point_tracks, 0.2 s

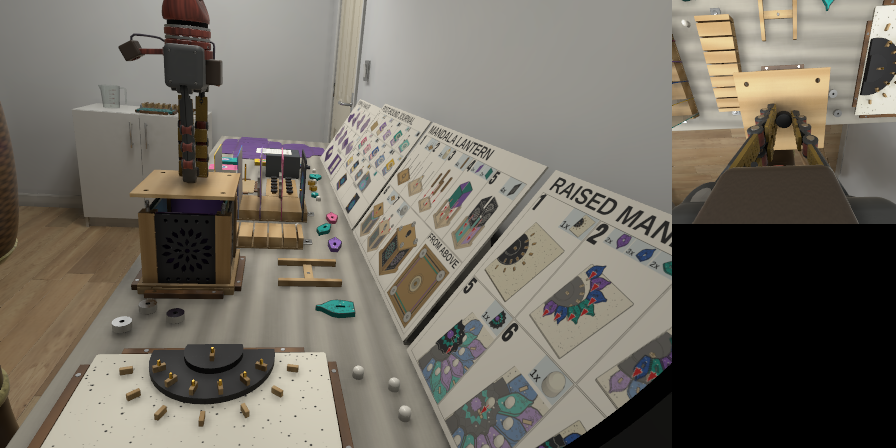R -229 -91 687, -9 94 34, 13 35 -93, 23. Base. Camera 359, 9 -94 -34
0: (188.4, 87.0, 0.647)
1: (192.9, 162.9, 0.707)
2: (188.1, 169.0, 0.667)
base: (0.000, 0.000, 0.000)

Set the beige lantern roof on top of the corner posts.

0: (189.2, 90.9, 0.649)
1: (193.1, 166.9, 0.705)
2: (189.2, 171.8, 0.674)
